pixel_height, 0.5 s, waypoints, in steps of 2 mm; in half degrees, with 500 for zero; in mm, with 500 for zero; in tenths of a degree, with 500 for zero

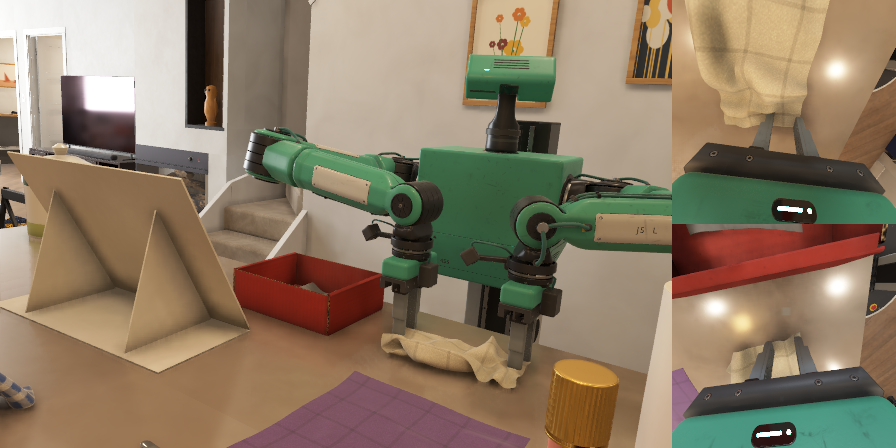R 137 349 896, 0 100 0, 58 0 81, 31. L 298 349 789, 0 100 -1, 59 1 81, 30. Base. Camera 1286, 1 20 98, 100 -6 0

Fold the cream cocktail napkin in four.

R404326465 L518359465 B500500500
